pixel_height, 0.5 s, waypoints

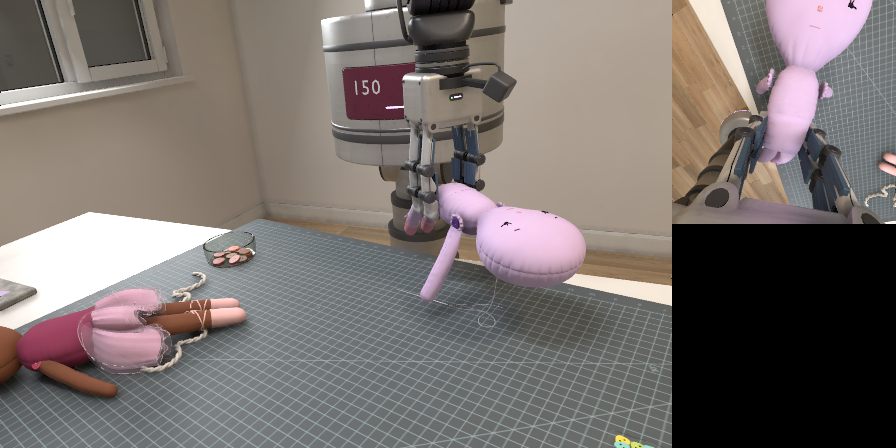R 122 211 613, 0 100 1, -92 0 -39, 49. Camera 339, -4 36 93, 99 11 0

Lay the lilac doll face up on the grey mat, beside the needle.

R457215106500500500497
